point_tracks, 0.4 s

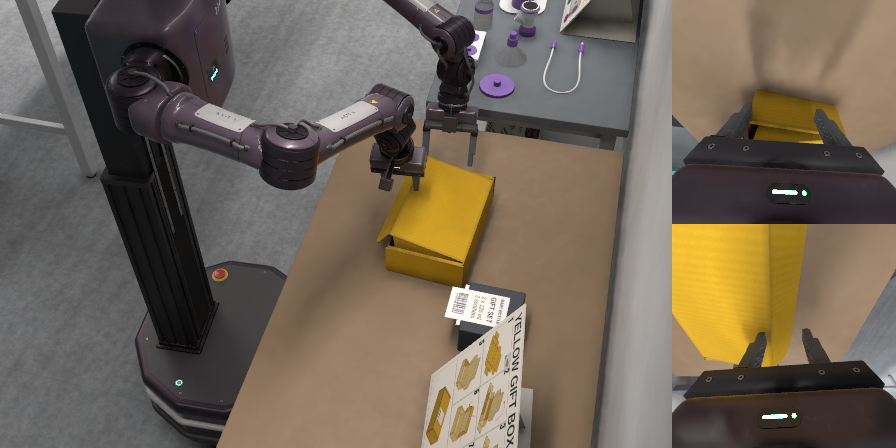R 141 -88 1865, 14 45 88, -97 -11 21, 52. L 254 -150 1969, -3 89 45, 98 12 -18, 90. Base. Camera 1456, -6 -67 -74
0: (396.6, 152.8, 1.759)
1: (417.3, 183.8, 1.857)
2: (384.3, 180.6, 1.872)
10: (451.5, 106.4, 1.915)
11: (471.3, 159.5, 1.959)
12: (422.9, 154.5, 1.979)
base: (0.000, 0.000, 0.000)

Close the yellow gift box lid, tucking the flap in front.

0: (397.1, 157.8, 1.768)
1: (416.4, 188.8, 1.868)
2: (383.3, 184.9, 1.881)
10: (454.7, 91.2, 1.901)
11: (465.7, 143.8, 1.949)
12: (434.6, 141.1, 1.960)
